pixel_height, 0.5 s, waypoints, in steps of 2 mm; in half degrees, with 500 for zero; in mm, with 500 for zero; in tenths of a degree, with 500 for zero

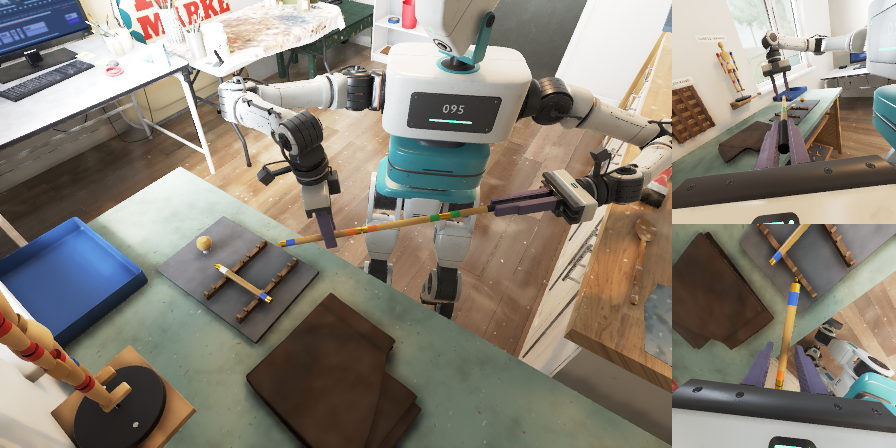R -20 603 538, 17 99 -2, -8 3 100, 40. L 343 552 567, -99 15 -8, -6 12 99, 14. Base. Camera 1612, -1 73 69, 100 1 0

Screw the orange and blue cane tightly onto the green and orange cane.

R329234503483503499500 L498206531625481511486
